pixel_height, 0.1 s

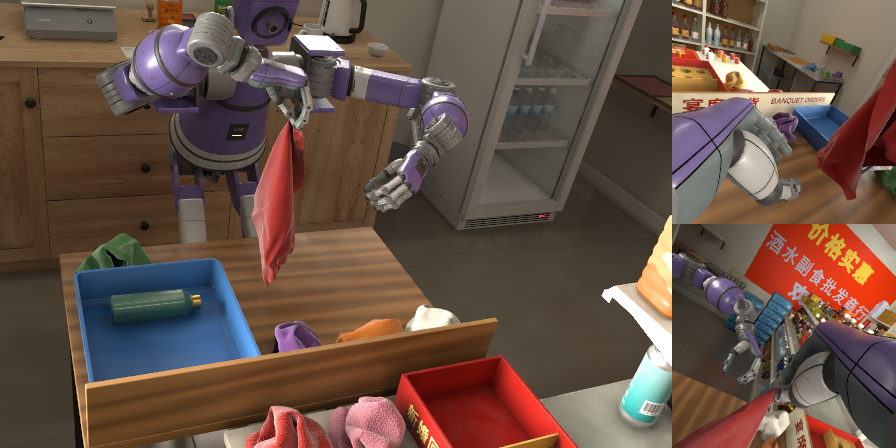R 7 520 1213, 36 93 9, 90 -37 22, 0, tips 13 43 125, 22 51 126, 4 47 126, -12 47 122. L 188 706 1309, -78 62 -11, -10 5 99, 29, tips 15 -25 124, 21 -69 125, 4 -69 125, -12 -69 121. Base. Camera 927, 8 52 85, 99 -16 0

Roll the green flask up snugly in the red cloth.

R295117408499512499500t503516494i499491497m501496498r500501500 L369194216498497499501t500500500i500500500m500500500r500501500 B500500500
